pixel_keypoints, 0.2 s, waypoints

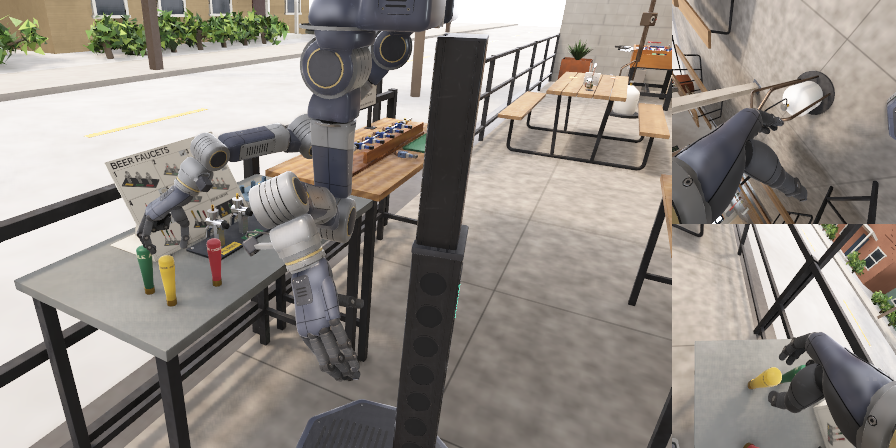R -385 49 1120, -2 91 42, -94 13 -33, 51, tips 15 14 125, 23 80 125, 6 80 125, -10 40 66, -21 39 59. L 21 173 749, 67 55 50, 23 -80 56, 96, tips 15 12 123, 21 -106 124, 4 -106 125, -13 -107 122, -28 -104 102. Base. Camera 682, 3 -91 -42

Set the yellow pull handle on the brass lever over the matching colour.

R325461504349530505313537502t500500500i500500500m500500500r500500500l500500500 L457612500520617500504721500 B500500500
